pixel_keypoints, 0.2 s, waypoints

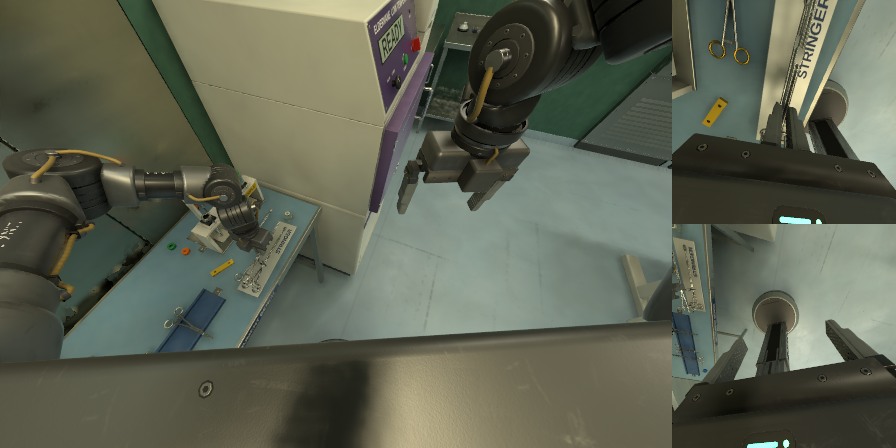R 168 -33 365, 0 55 83, 100 -5 3, 110. L -246 86 728, 0 55 83, 94 29 -19, 8. Camera 1623, 0 -55 -83

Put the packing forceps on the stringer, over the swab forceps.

R640374499562471500640466499 L413512513428541512422539510
